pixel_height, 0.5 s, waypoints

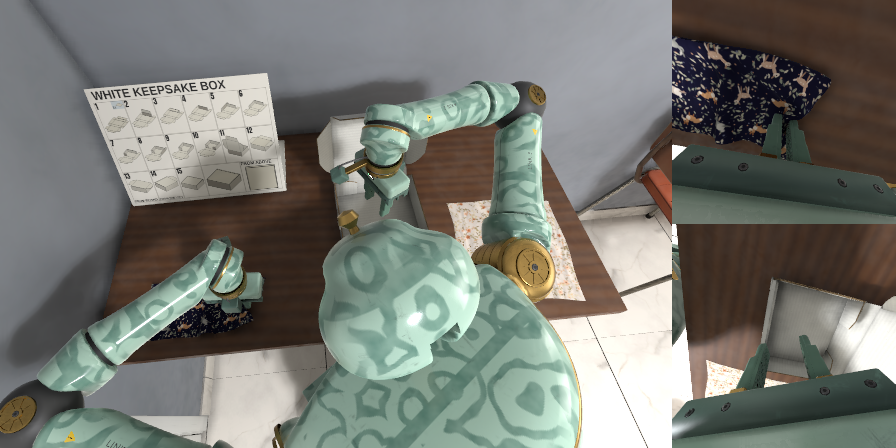R 74 600 398, 1 100 0, -55 1 83, 42. L -224 734 222, -5 100 -1, 100 5 5, 8. Base. Camera 764, -2 87 50, 100 2 0

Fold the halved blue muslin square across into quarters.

R376201163 L257300038500500500497 B500500500
